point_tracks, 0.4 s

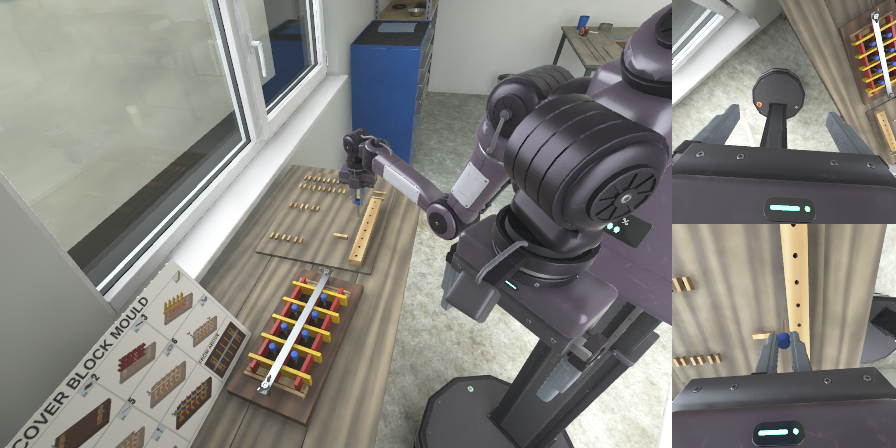R 72 -77 1140, 5 74 67, 95 17 -26, 14. L 163 116 359, 6 75 66, -55 -53 65, 110. Base. Camera 854, -5 -75 -66
0: (356.9, 167.9, 1.059)
1: (352.2, 198.4, 1.144)
2: (362.4, 200.0, 1.135)
10: (531.8, 256.7, 0.279)
11: (447.0, 294.4, 0.401)
12: (555.1, 390.2, 0.317)
base: (0.000, 0.000, 0.000)

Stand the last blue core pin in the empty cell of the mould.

0: (341.0, 182.6, 0.987)
1: (339.4, 214.4, 1.069)
2: (345.7, 215.5, 1.064)
10: (532.2, 256.6, 0.279)
11: (447.2, 294.2, 0.401)
12: (555.3, 390.1, 0.317)
